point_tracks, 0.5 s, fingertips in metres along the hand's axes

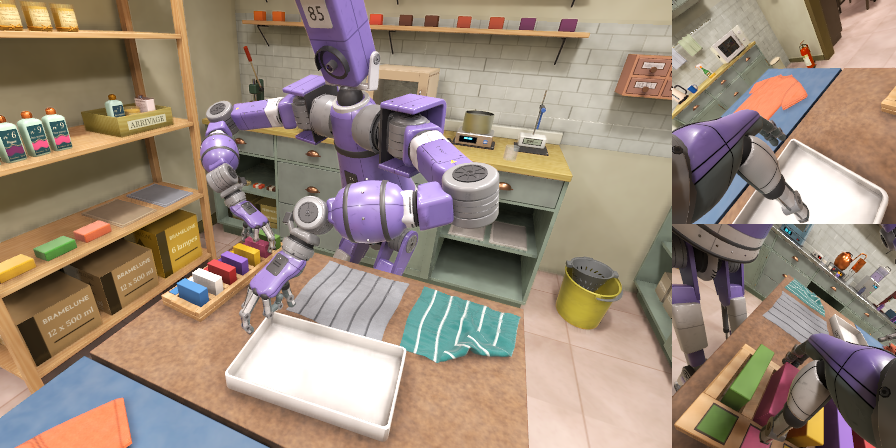R -243 58 1132, -4 88 47, 88 26 -40, 90, tips 15 -5 125, 23 101 125, 6 100 126, -10 42 59. L -134 182 746, -4 89 46, 72 -30 63, 92, tips 15 7 125, 24 -101 125, 7 -100 125, -10 -40 66. Base. Camera 1449, 4 -88 -46
0: (254.4, 206.8, 1.075)
1: (242.9, 236.8, 1.154)
2: (271.1, 246.7, 1.110)
3 thumb: (0.015, -0.005, 0.125)
4 index: (0.023, 0.101, 0.125)
5 middle: (0.006, 0.100, 0.126)
6 ring: (-0.010, 0.042, 0.059)
10: (266.6, 263.1, 0.691)
11: (291.2, 300.2, 0.781)
12: (245.6, 324.9, 0.711)
13 thumb: (0.015, 0.007, 0.125)
14 index: (0.024, -0.101, 0.125)
15 middle: (0.007, -0.100, 0.125)
16 ring: (-0.010, -0.040, 0.066)
base: (0.000, 0.000, 0.000)

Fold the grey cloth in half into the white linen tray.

0: (253.9, 200.9, 1.065)
1: (242.7, 231.2, 1.146)
2: (270.5, 241.7, 1.097)
3 thumb: (0.015, -0.006, 0.124)
6 ring: (-0.010, 0.041, 0.065)
10: (268.2, 258.2, 0.706)
11: (294.0, 293.7, 0.799)
12: (248.1, 318.8, 0.728)
13 thumb: (0.015, 0.010, 0.124)
14 index: (0.024, -0.104, 0.125)
15 middle: (0.007, -0.103, 0.125)
